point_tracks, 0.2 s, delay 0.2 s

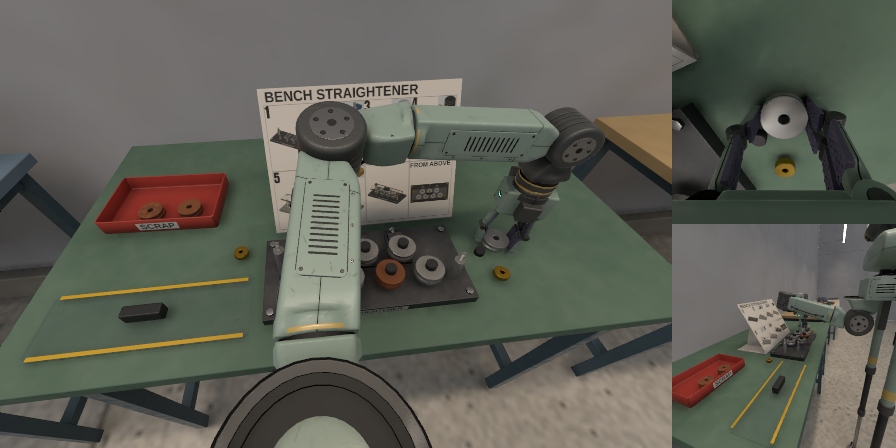R 352 30 609, 0 66 75, 97 17 -15, 53. Base. Head -7 49. Camera 497, 0 -66 -75
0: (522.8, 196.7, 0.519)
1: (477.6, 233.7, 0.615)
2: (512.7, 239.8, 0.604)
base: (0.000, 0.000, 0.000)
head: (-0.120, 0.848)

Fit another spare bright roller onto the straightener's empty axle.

0: (528.6, 177.2, 0.476)
1: (481.8, 221.3, 0.569)
2: (513.9, 225.7, 0.561)
